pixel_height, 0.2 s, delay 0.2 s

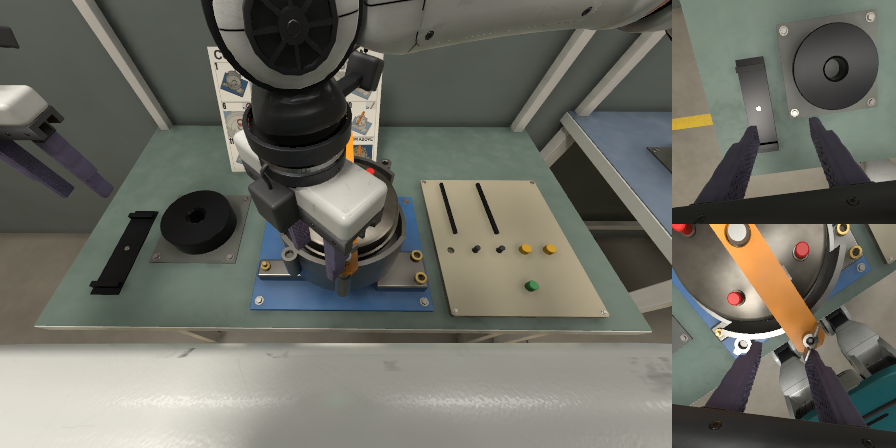R -23 296 144, 1 100 0, 73 -1 -69, 52. L -437 328 284, 0 100 0, 100 0 -1, 60. Base. Head 0 57. Camera 520, 0 84 54, 100 0 0

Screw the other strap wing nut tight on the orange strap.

R318230223500483501499 L082187192 B500500500 E501500
